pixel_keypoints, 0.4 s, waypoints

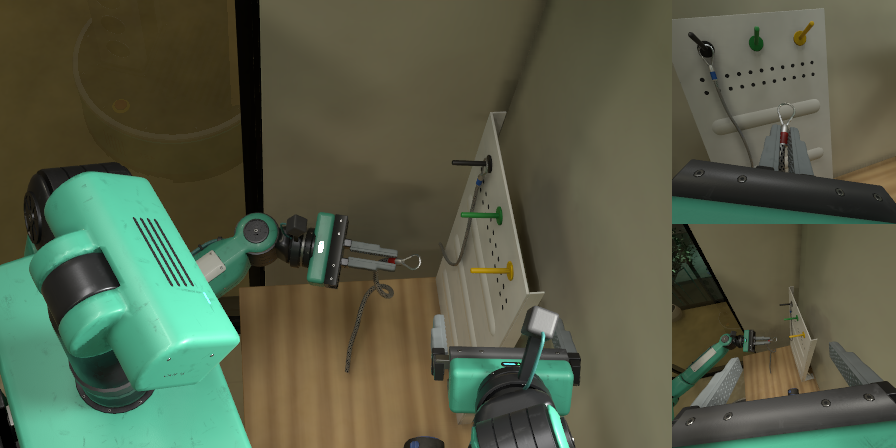R 167 109 996, 5 -40 92, 100 2 -5, 110. L 83 57 1504, 99 15 -8, -16 97 -18, 10. Base. Camera 1709, 6 -49 -87

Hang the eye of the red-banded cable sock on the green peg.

R673753500 L492505449571504434570483434 B500500500
